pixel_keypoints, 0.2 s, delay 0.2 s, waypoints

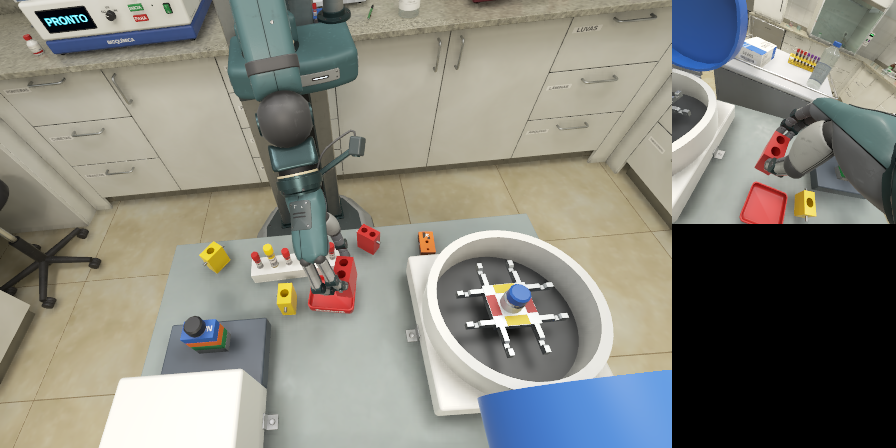R 7 70 528, 42 60 68, -22 80 -57, 39, tips 15 19 125, 24 73 125, 6 74 125. Base. Camera 669, -8 -59 -80

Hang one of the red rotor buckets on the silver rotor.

R552506420578552435580593445t502512498i499495500m500493498 B500500500
